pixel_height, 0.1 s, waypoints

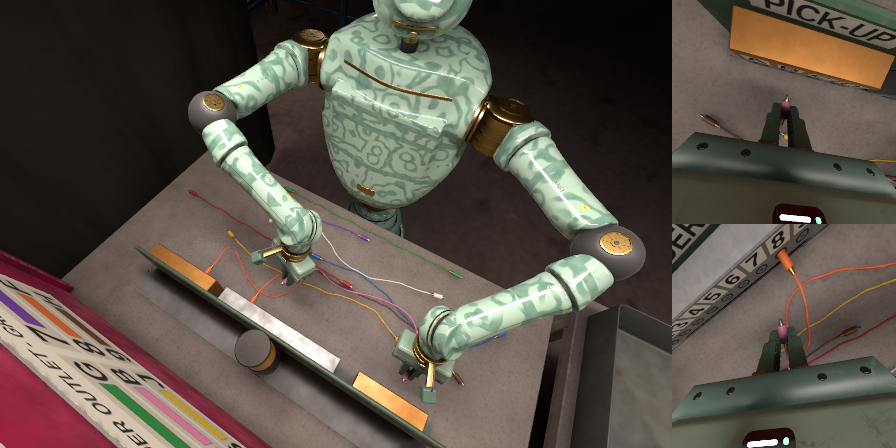R -96 743 288, -20 97 -16, -62 1 79, 12. L 190 755 73, -12 97 -21, -87 0 49, 11. Base. Camera 842, 3 85 52, 100 -4 0

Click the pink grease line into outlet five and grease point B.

R290286101499481500488 L406374075500501500489 B500501500
